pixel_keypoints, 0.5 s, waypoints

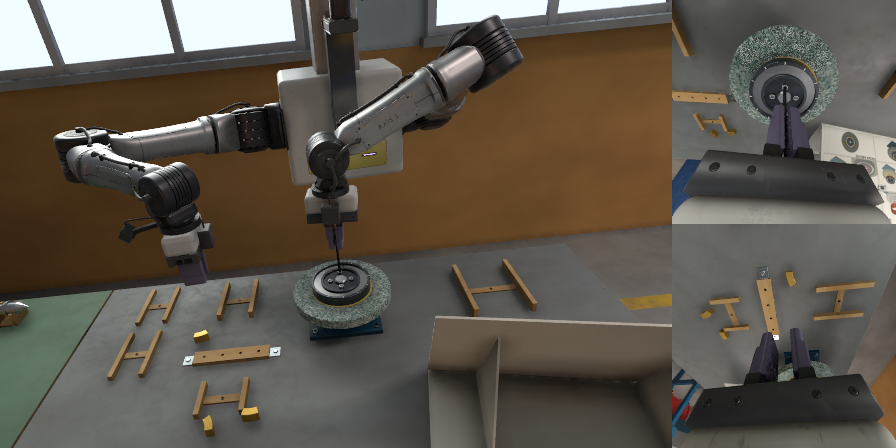R -260 92 790, 9 87 49, -14 -48 87, 19. L 0 30 837, 9 88 46, 99 -5 -10, 5. Base. Camera 627, -9 -86 -49

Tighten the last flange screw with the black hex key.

R343488501 L495442504500528499497522514 B500500500
